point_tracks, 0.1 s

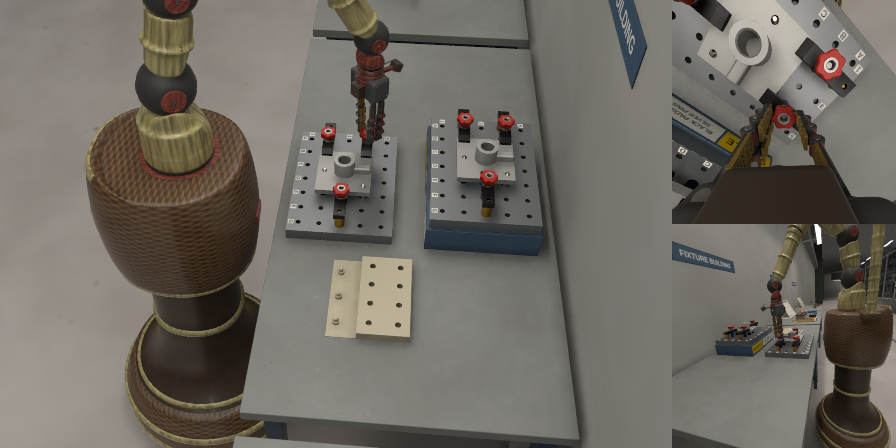R 81 -239 1978, 0 67 74, -60 -59 54, 37. Base. Camera 1427, 0 -67 -74
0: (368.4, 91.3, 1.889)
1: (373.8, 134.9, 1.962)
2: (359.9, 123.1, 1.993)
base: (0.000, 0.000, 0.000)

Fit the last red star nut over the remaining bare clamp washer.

0: (368.4, 91.9, 1.890)
1: (375.7, 137.1, 1.959)
2: (358.1, 122.1, 1.998)
